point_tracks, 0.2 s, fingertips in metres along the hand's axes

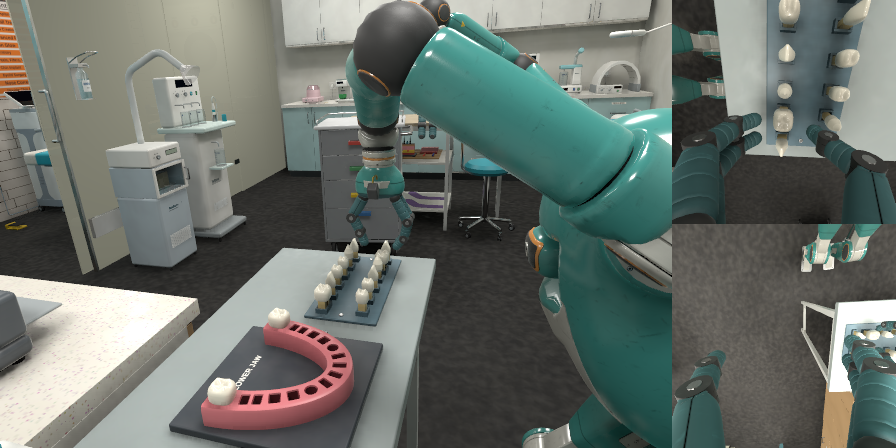R 218 -223 994, 6 94 34, -30 34 -89, 126, tips 0 -75 146, 12 74 147, -12 74 147. L 87 30 837, 6 94 33, -95 -5 30, 49, tips 0 34 145, 12 -32 146, -12 -32 146. Base. Camera 391, -6 -94 -34
0: (430.7, 70.9, 0.954)
1: (432.8, 122.0, 1.060)
2: (426.2, 130.8, 0.929)
3 thumb: (0.000, -0.075, 0.146)
4 index: (0.012, 0.074, 0.147)
5 middle: (-0.012, 0.074, 0.147)
10: (378.5, 177.9, 0.797)
11: (362.6, 237.4, 0.847)
12: (397.7, 239.4, 0.827)
13 thumb: (0.000, 0.034, 0.145)
14 index: (0.012, -0.032, 0.146)
15 middle: (-0.012, -0.032, 0.146)
base: (0.000, 0.000, 0.000)

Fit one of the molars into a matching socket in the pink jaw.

10: (379.6, 188.9, 0.806)
11: (365.9, 247.2, 0.855)
12: (396.4, 249.3, 0.837)
13 thumb: (0.000, 0.029, 0.145)
14 index: (0.012, -0.028, 0.146)
15 middle: (-0.012, -0.028, 0.146)
